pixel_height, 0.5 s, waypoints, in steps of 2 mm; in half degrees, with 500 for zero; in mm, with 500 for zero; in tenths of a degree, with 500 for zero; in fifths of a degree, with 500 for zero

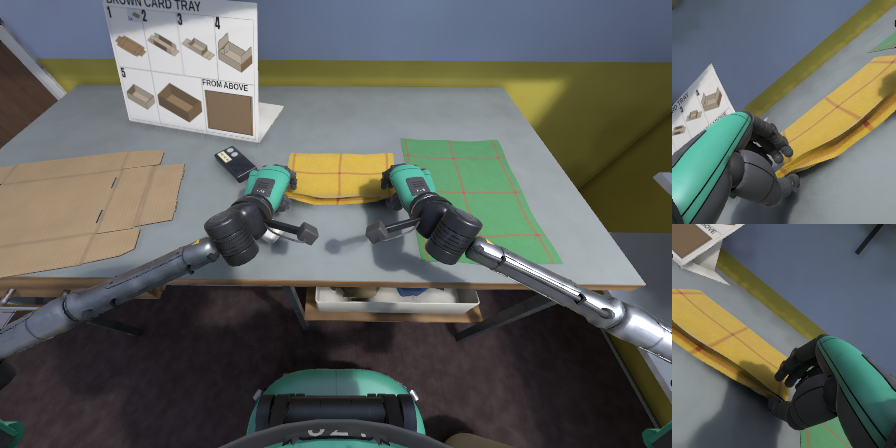R 116 411 364, -10 86 49, -12 -50 86, 21, tips 15 29 125, 21 64 126, 4 65 125, -12 65 122, -28 67 109. L -104 413 364, 7 86 50, -12 50 -85, 21, tips 15 -29 125, 21 -65 125, 4 -65 125, -12 -65 122, -27 -67 109. Base. Head 0 44. Camera 1219, 0 83 57, 100 0 0

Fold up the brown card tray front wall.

R388191407498500499509t501496500i500504500m500504500r500504500l500504500 L288192406499500500510t500505500i500495500m500495500r500495500l500495500
